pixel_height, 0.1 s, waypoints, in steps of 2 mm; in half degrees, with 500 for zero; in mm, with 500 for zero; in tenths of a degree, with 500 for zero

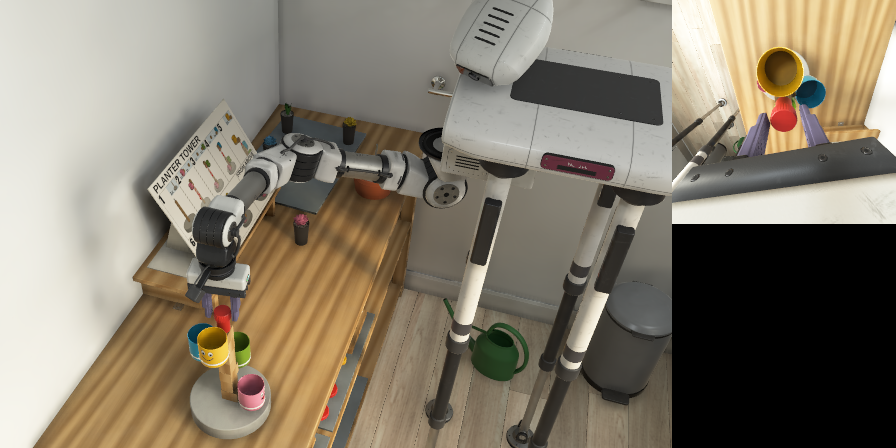R -186 1074 961, 0 100 0, -99 0 14, 43. Base. Camera 2164, 2 66 75, 100 -4 0

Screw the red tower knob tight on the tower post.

R221312545501421500500 B500500500
